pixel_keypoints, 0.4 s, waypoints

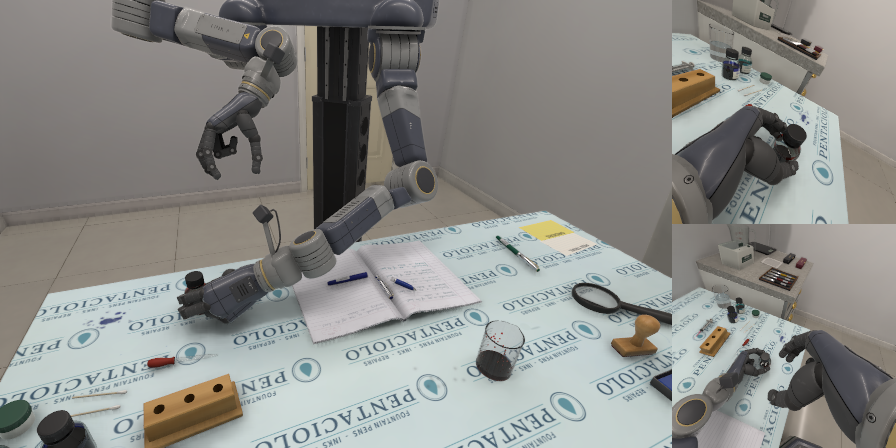R -183 -100 647, 15 98 12, -94 18 -30, 54, tips 15 12 125, 23 81 126, 7 81 125, -10 41 66, -21 39 60. L -259 132 667, -75 23 62, 51 -40 76, 38, tips 16 -20 124, 24 -72 125, 6 -74 125, -10 -43 56, -22 -42 51. Camera 483, 2 -87 -49

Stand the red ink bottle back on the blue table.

R388317500421413501377421499t499500500i500500500m500500500r500500500l500500500 L398593501375591504349619498t500502500i500498500m500498500r500500500l500500500
